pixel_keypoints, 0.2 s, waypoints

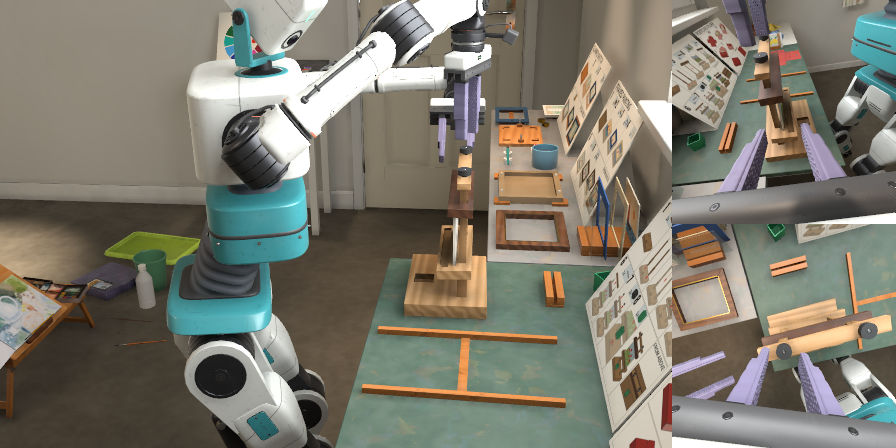R 269 -193 1623, 5 92 39, -54 35 -76, 44. L 272 -156 1796, -12 79 -59, -98 -2 17, 50. Base. Camera 796, -4 -92 -38

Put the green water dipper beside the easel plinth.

R630260496635341496622353496 L619341500602397500633397500 B500500500
